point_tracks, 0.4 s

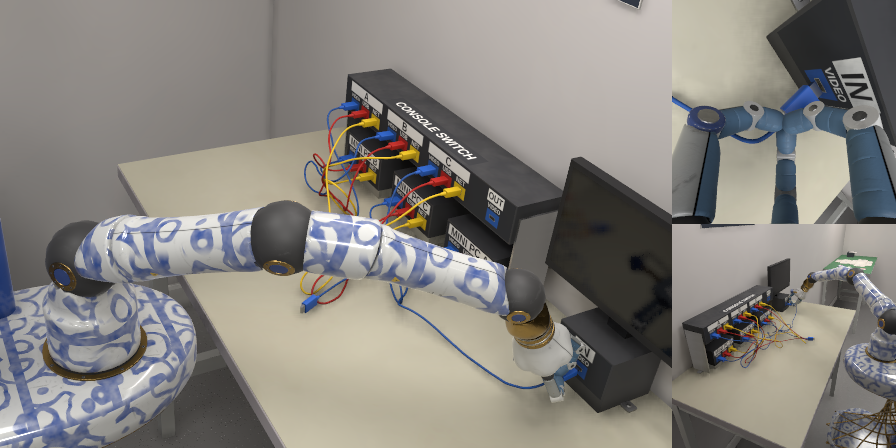R 346 242 1285, 40 58 71, 78 19 -60, 0, tips 0 -8 133, 7 3 130, -6 6 134. Base. Camera 909, 7 -84 -53
0: (538.2, 340.6, 1.199)
1: (549.4, 375.0, 1.291)
2: (561.5, 378.9, 1.279)
3: (0.000, -0.008, 0.133)
4: (0.007, 0.003, 0.130)
5: (-0.006, 0.006, 0.134)
base: (0.000, 0.000, 0.000)

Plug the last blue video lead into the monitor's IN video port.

0: (541.9, 338.1, 1.205)
1: (553.6, 372.9, 1.295)
2: (565.3, 377.1, 1.283)
3: (0.000, -0.001, 0.128)
4: (0.000, 0.001, 0.126)
5: (0.005, -0.002, 0.124)
